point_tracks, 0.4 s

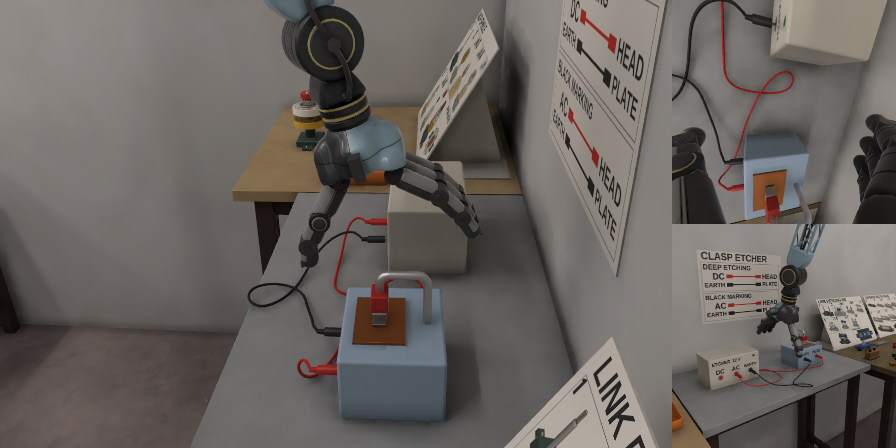R 71 23 869, 31 85 43, 95 -25 -19, 152, tips 0 -111 163, 30 109 166, 0 109 165, -30 109 166. Camera 547, -5 -88 -46
0: (361.2, 160.5, 0.817)
1: (327.0, 255.6, 0.886)
2: (451.1, 223.7, 0.852)
3: (0.000, -0.111, 0.163)
4: (0.030, 0.109, 0.166)
5: (0.000, 0.109, 0.165)
6: (-0.030, 0.109, 0.166)

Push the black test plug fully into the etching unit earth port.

0: (375.8, 128.3, 0.890)
1: (346.0, 216.9, 0.966)
2: (459.8, 186.0, 0.923)
3: (0.000, -0.112, 0.163)
